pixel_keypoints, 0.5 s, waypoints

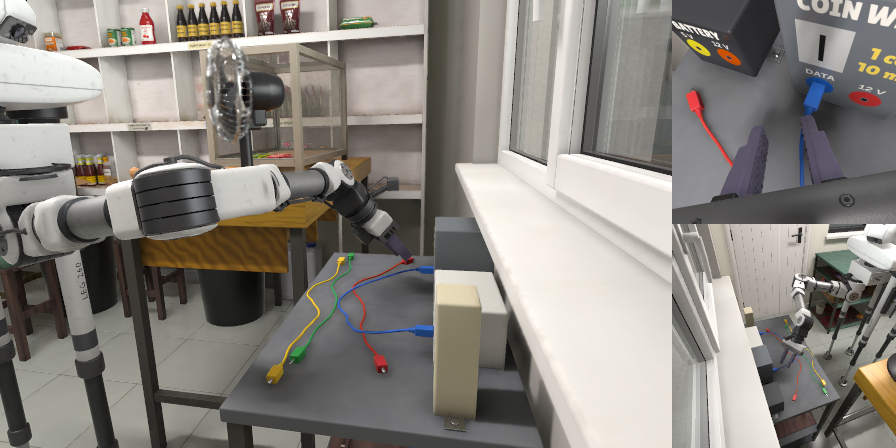R 140 60 929, 65 65 39, 35 20 -92, 31. Base. Camera 1095, -3 -97 -23

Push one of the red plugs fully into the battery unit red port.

R536479604557524608570531617 B500500500
